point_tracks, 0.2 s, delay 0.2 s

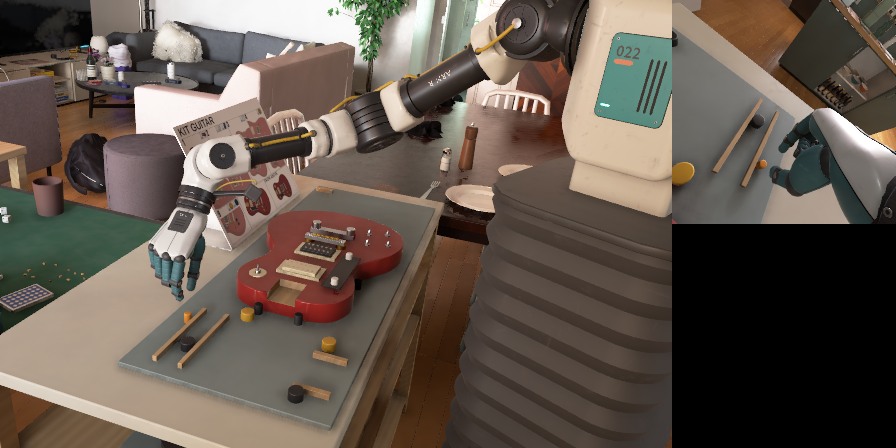R -264 114 1011, -8 91 40, -32 36 -88, 11, tips 15 28 124, 16 64 125, 6 44 74, -10 40 66, -22 39 59. Base. Camera 604, 9 -91 -40
0: (182.3, 225.4, 0.963)
1: (188.7, 284.1, 1.024)
2: (179.1, 292.0, 0.997)
3: (0.015, 0.028, 0.124)
4: (0.016, 0.064, 0.125)
5: (0.006, 0.044, 0.074)
6: (-0.010, 0.040, 0.066)
7: (-0.022, 0.039, 0.059)
base: (0.000, 0.000, 0.000)

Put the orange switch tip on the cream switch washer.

0: (183.3, 228.7, 0.966)
1: (189.0, 286.8, 1.027)
2: (179.6, 294.8, 1.001)
3: (0.015, 0.029, 0.124)
4: (0.016, 0.065, 0.125)
